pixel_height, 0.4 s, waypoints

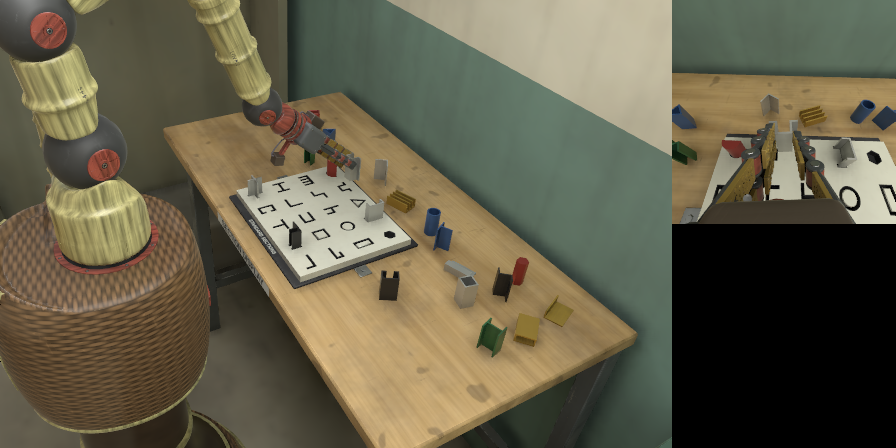R 54 751 1225, 65 66 38, 54 -4 -84, 23. Base. Camera 876, 3 61 79, 100 -4 0

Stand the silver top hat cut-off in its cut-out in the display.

R337165094509505498477 B500500500
